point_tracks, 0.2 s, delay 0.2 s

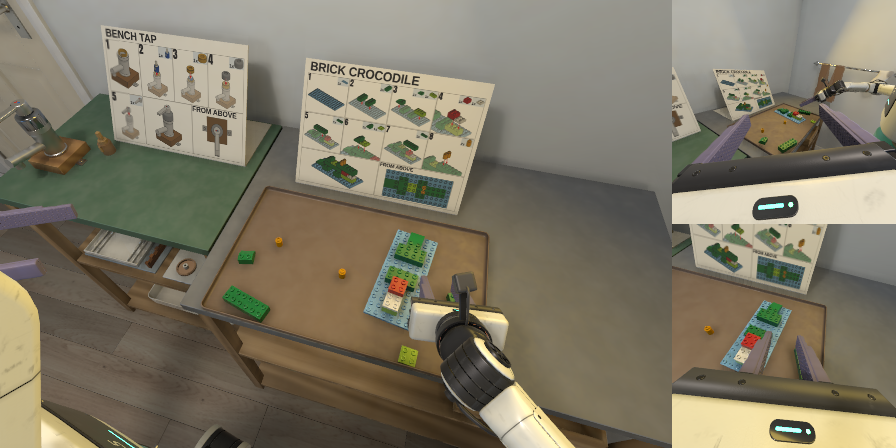R 190 113 654, 12 -21 97, 99 11 -10, 45. L -420 20 526, 96 -17 20, 26 56 -78, 128. Base. Camera 692, -1 -60 -80
0: (451.4, 315.2, 0.538)
1: (420.6, 282.5, 0.657)
2: (456.8, 287.0, 0.651)
10: (-46.3, 251.6, 0.502)
11: (29.3, 269.9, 0.468)
12: (66.4, 209.7, 0.584)
base: (0.000, 0.000, 0.000)

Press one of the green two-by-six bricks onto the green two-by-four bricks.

0: (497.0, 337.9, 0.550)
1: (448.8, 304.7, 0.666)
2: (483.3, 302.6, 0.667)
10: (-46.3, 251.6, 0.502)
11: (29.3, 269.9, 0.468)
12: (66.3, 209.7, 0.584)
